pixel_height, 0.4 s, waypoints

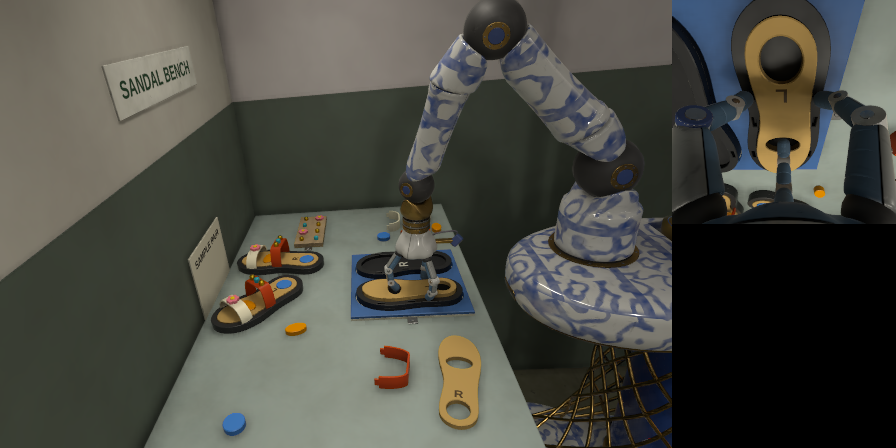R 135 596 854, -1 100 0, -54 -1 -84, 77, tips 0 -47 146, 40 23 147, -40 23 146. Base. Camera 638, -4 44 90, 100 9 0

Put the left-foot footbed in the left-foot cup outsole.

R415280052500500500501t500501500i499500500m500500500 B500500500
